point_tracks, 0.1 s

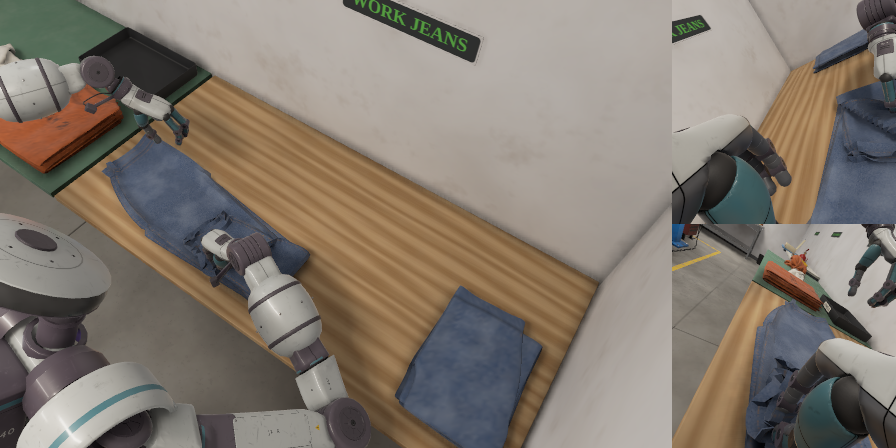R -323 107 1518, -13 49 86, -62 -72 31, 0, tips 22 52 151, 30 70 154, 5 67 153. L -482 -247 1574, 13 60 79, -99 0 16, 45, tips 21 -25 153, 30 -91 155, 6 -91 154. Base. Camera 1348, 4 -58 -81
0: (215.9, 241.7, 1.415)
1: (220.2, 264.5, 1.515)
2: (216.2, 259.1, 1.521)
3: (0.022, 0.052, 0.151)
4: (0.030, 0.070, 0.154)
5: (0.005, 0.067, 0.153)
10: (150.1, 104.8, 1.479)
11: (156.1, 137.2, 1.579)
12: (177.3, 136.6, 1.569)
13: (0.021, -0.025, 0.153)
14: (0.030, -0.091, 0.155)
15: (0.006, -0.091, 0.154)
base: (0.000, 0.000, 0.000)

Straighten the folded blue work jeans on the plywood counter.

0: (214.2, 234.7, 1.409)
1: (219.3, 258.8, 1.508)
2: (215.5, 253.4, 1.515)
3: (0.026, 0.079, 0.139)
4: (0.029, 0.048, 0.145)
5: (0.006, 0.059, 0.149)
10: (147.9, 103.7, 1.482)
11: (153.8, 136.0, 1.583)
12: (175.0, 135.6, 1.572)
